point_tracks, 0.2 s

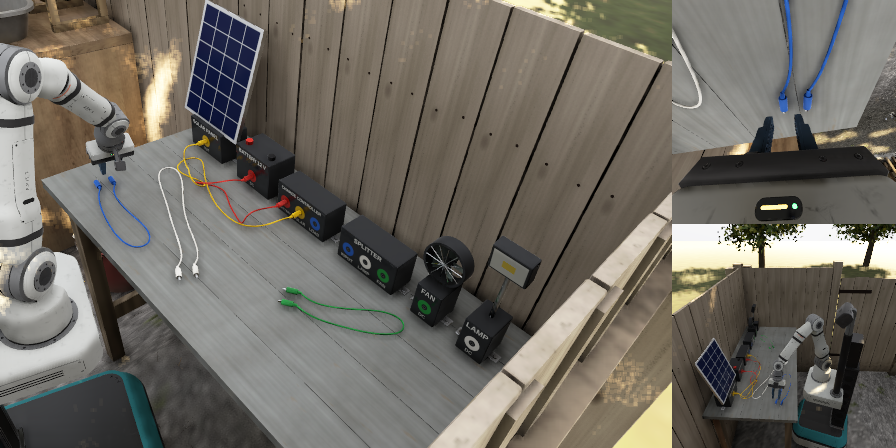R -635 -158 1519, -35 44 83, -80 32 -51, 30. Base. Camera 986, 11 -76 -65
0: (109.3, 142.7, 1.420)
1: (118.1, 164.5, 1.532)
2: (100.2, 169.1, 1.506)
base: (0.000, 0.000, 0.000)

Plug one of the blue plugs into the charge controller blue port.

0: (109.8, 145.3, 1.425)
1: (118.5, 166.8, 1.537)
2: (100.7, 171.5, 1.512)
